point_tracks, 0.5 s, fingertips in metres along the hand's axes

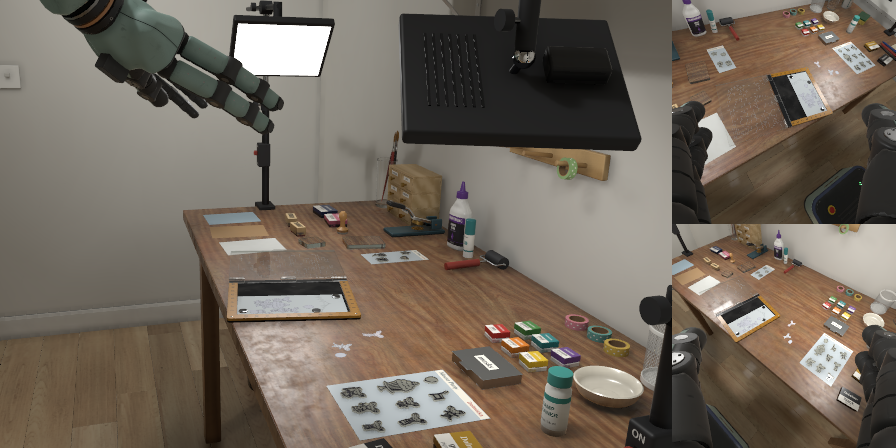R -158 -149 822, 44 37 82, 83 19 -53, 152, tips 0 -92 177, 15 90 178, -15 90 178. L -335 -261 1436, 70 71 -8, -19 7 -98, 152, tips 0 92 177, 15 -91 178, -15 -91 178. Camera 529, 3 -96 -28
0: (139.0, 43.0, 0.724)
1: (156.7, 94.0, 0.868)
2: (259.7, 108.0, 0.777)
3 thumb: (0.000, -0.092, 0.177)
4 index: (0.015, 0.090, 0.178)
5 middle: (-0.015, 0.090, 0.178)
10: (139.9, 61.7, 1.446)
11: (160.0, 96.2, 1.352)
12: (193.7, 104.8, 1.520)
13 thumb: (0.000, 0.092, 0.177)
14 index: (0.015, -0.091, 0.178)
15 middle: (-0.015, -0.091, 0.178)

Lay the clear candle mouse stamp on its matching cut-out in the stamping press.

0: (175.9, 89.1, 0.755)
1: (184.0, 148.6, 0.885)
2: (281.4, 149.1, 0.815)
3 thumb: (0.000, -0.077, 0.177)
4 index: (0.015, 0.074, 0.179)
5 middle: (-0.015, 0.074, 0.179)
10: (161.4, 82.1, 1.475)
11: (184.0, 119.5, 1.394)
12: (208.0, 126.2, 1.543)
13 thumb: (0.000, 0.076, 0.177)
14 index: (0.015, -0.075, 0.178)
15 middle: (-0.015, -0.075, 0.178)
